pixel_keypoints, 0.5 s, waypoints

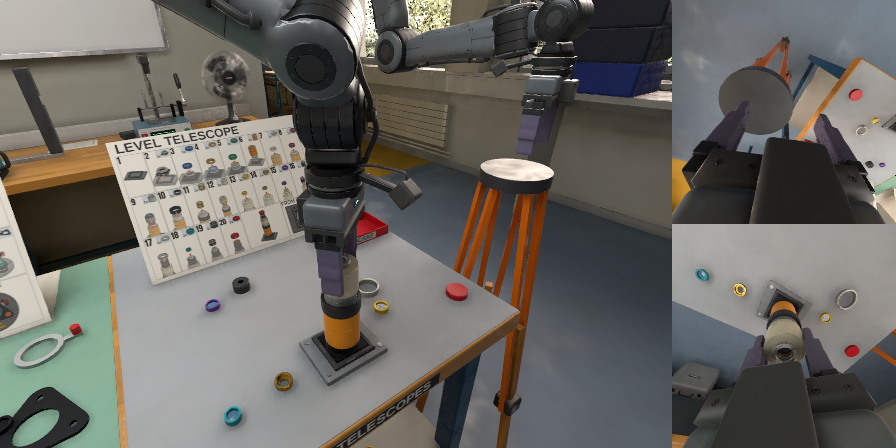R 5 66 461, 5 87 48, 31 -47 82, 51. L 391 -163 667, 4 88 48, -68 38 -63, 94. Base. Camera 1272, -4 -88 -48

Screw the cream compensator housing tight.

R499451502490589519514555485
